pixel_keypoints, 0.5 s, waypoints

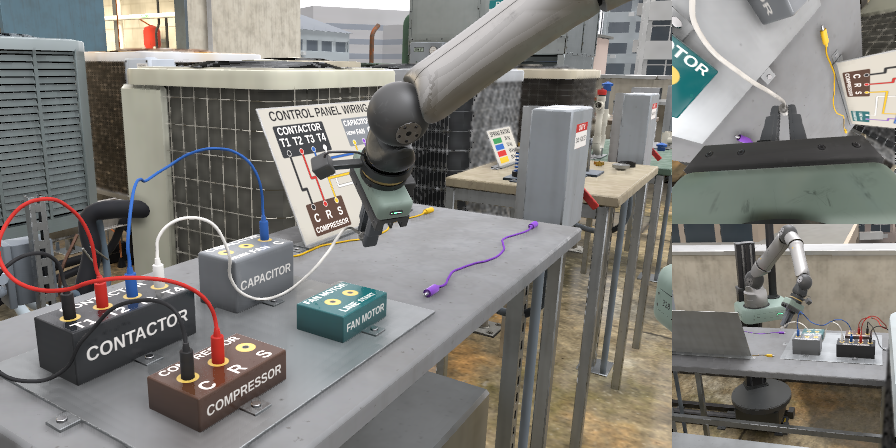R 47 14 912, -13 66 74, -30 -74 61, 12. Base. Camera 328, 1 -97 -25

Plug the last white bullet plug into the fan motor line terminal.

R567423421521531401521517400 B500500500
